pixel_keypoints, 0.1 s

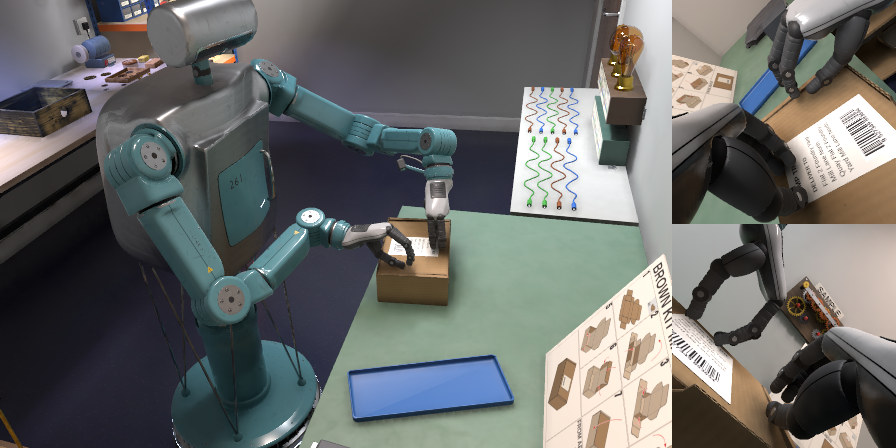R 150 83 1229, 70 72 6, 62 -55 -56, 9, tips 14 38 122, 21 62 125, 4 62 125. L 229 34 1297, 10 85 52, 6 -52 85, 24, tips 14 -28 124, 21 -67 125, 3 -68 125. Base. Camera 1582, -8 -85 -52

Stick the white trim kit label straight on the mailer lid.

R530499501560565504573550499t502487503i500499500m500499500 L583458510582516512583533508t503502501i501499500m501500500 B500500500
